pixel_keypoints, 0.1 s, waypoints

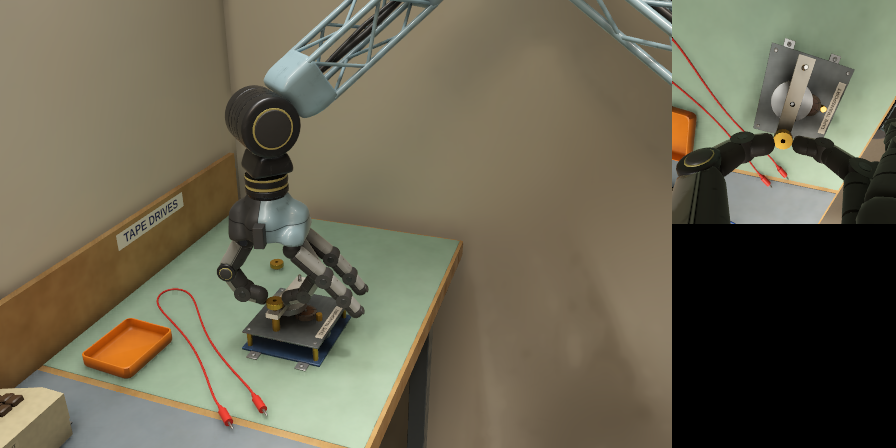R -91 115 974, 2 90 43, 99 4 -14, 20, tips 0 -23 158, 30 124 157, 0 20 160, -30 124 157. Camera 610, -2 -90 -43

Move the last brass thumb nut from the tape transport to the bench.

R434505500432612498446614501t500501499i500500500m500496499r500500500
